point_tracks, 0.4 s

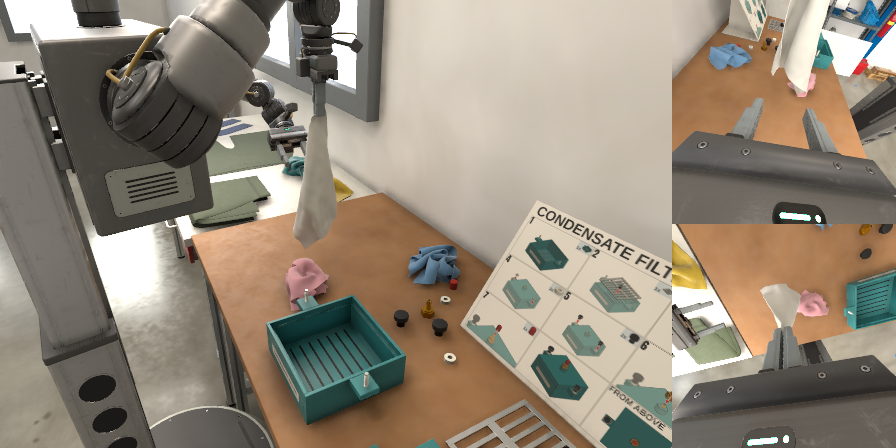R -38 -255 965, 1 88 48, 39 44 -81, 2. L -109 -182 1224, 36 77 -53, -92 19 -35, 56. Base. Camera 1454, 0 -88 -48
0: (316.7, 52.4, 0.907)
1: (316.5, 108.3, 0.974)
2: (320.0, 110.5, 0.956)
10: (284.2, 131.6, 1.287)
11: (283.9, 161.2, 1.211)
12: (309.3, 157.4, 1.237)
base: (0.000, 0.000, 0.000)

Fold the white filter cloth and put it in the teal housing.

0: (316.7, 52.4, 0.907)
1: (316.2, 108.2, 0.975)
2: (320.2, 110.6, 0.955)
10: (291.4, 142.2, 1.283)
11: (294.7, 168.2, 1.198)
12: (315.3, 164.9, 1.219)
